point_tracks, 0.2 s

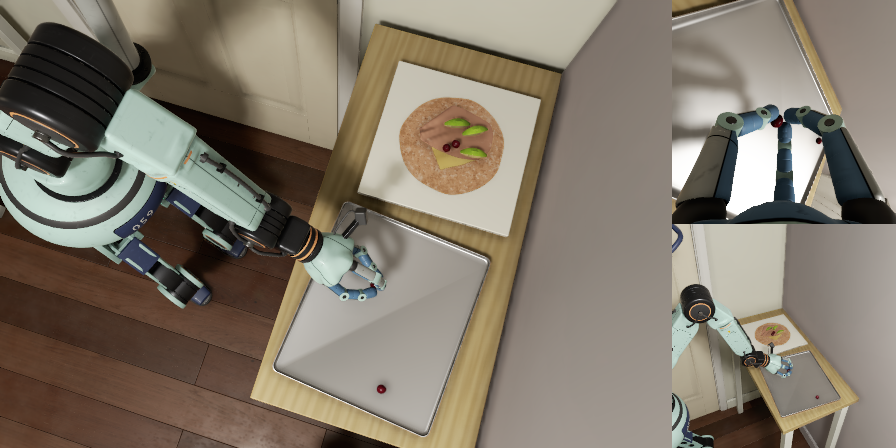R 69 105 976, 73 45 52, -7 80 -60, 10, tips 0 -16 147, 7 4 145, -12 8 147. Base. Camera 1036, 0 -25 -97
0: (324.1, 254.0, 0.914)
1: (374.7, 275.6, 0.985)
2: (374.3, 290.2, 0.967)
3: (0.000, -0.016, 0.147)
4: (0.007, 0.004, 0.145)
5: (-0.012, 0.008, 0.147)
base: (0.000, 0.000, 0.000)

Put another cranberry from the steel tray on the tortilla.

0: (330.5, 239.0, 0.913)
1: (380.8, 262.8, 0.982)
2: (380.9, 272.4, 0.970)
3: (0.000, -0.012, 0.146)
5: (-0.010, 0.004, 0.145)
